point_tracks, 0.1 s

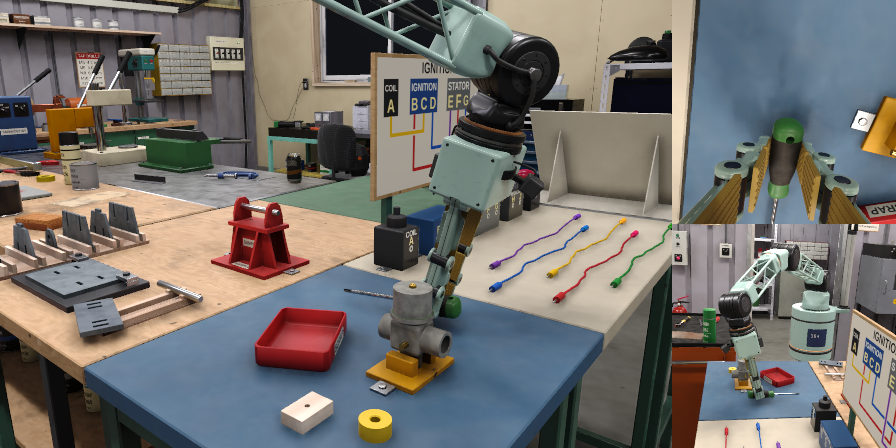R 151 105 828, -21 90 39, -55 22 -80, 32. Camera 359, -1 -97 -25
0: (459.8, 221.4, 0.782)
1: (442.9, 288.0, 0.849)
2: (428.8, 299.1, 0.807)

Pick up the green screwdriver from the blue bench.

0: (456.4, 195.6, 0.771)
1: (441.0, 272.4, 0.815)
2: (435.2, 275.7, 0.799)
